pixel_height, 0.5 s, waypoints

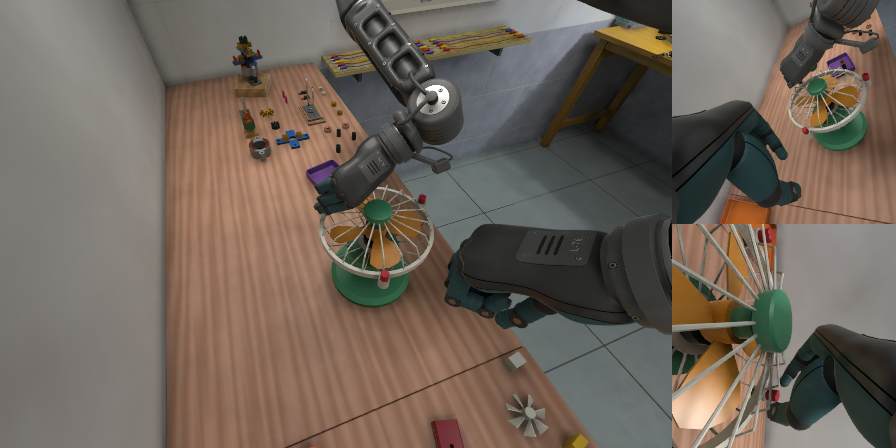R -24 386 384, -64 69 35, -48 0 -88, 13, tips 16 27 124, 15 66 125, 7 44 68, -10 41 60. L 143 291 140, 1 100 0, 78 -1 -62, 18, tips 15 -23 125, 15 -70 125, 6 -43 74, -10 -40 66. Base. Camera 560, -1 76 64, 100 1 0

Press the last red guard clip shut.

R321187200478499460500t499500500i500501501m500499506r500499506 L481302269500500500499t500500500i500500500m500500500r500500499 B500500500
